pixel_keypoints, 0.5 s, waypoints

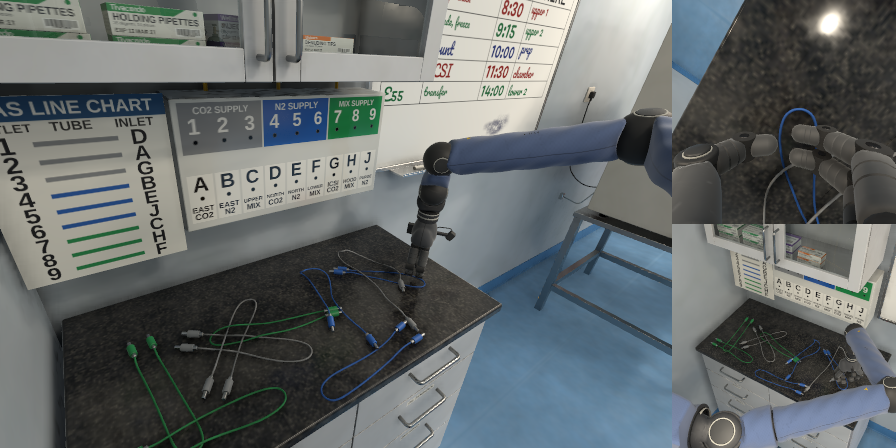R 249 142 1067, -7 88 47, -38 42 -83, 14, tips 0 -19 158, 15 18 160, -15 17 160. Base. Camera 644, 7 -88 -47

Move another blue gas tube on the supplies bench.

R585530520579572522576584516t500500500i500501500m500501500 B500500500
